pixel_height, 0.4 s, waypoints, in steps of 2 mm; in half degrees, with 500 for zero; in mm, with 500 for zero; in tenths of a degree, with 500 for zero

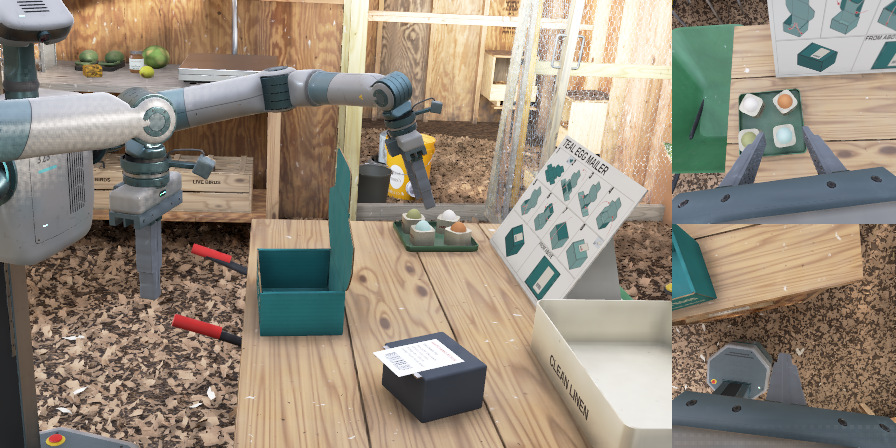R -250 498 1080, 0 100 0, -27 0 -96, 0. L 226 545 1739, 36 93 5, 18 -1 -98, 66. Base. Camera 1510, 2 33 94, 100 -5 0

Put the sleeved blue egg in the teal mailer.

R149288506500500500500 L424199480501500498500 B500500500
